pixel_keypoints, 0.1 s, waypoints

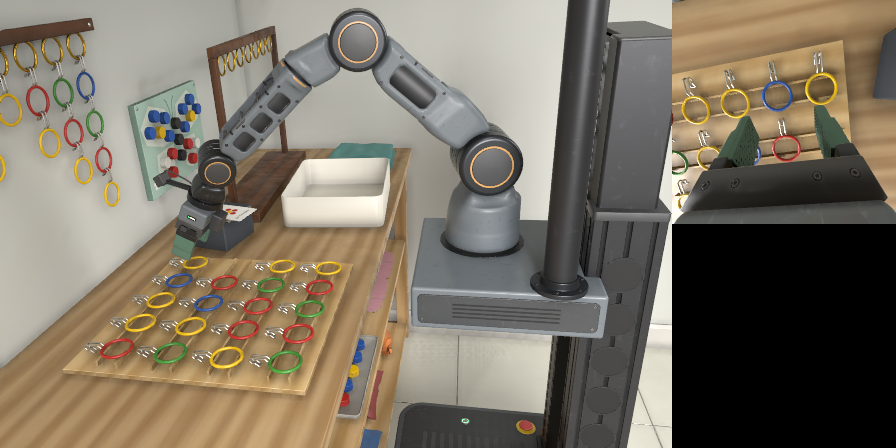R -292 36 1140, -38 79 48, 21 -44 87, 69. Base. Camera 580, -7 -91 -40

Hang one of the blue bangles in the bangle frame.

R363483511335569508355539508 B500500499
